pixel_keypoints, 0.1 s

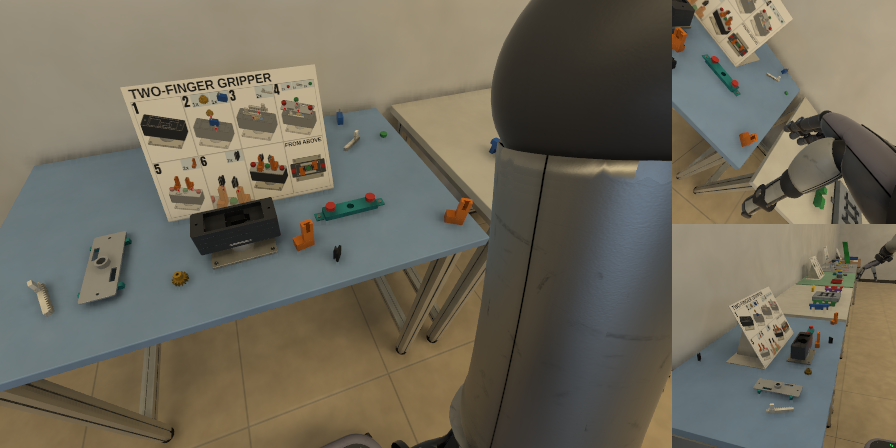R 327 -82 404, 0 66 75, -34 -71 62, 81, tips 13 -10 103, 18 89 104, 3 90 105, -11 90 102. Base. Head -20 49. Camera 539, 0 -66 -75

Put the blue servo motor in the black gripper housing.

R803274513769443509707380509 B518471537
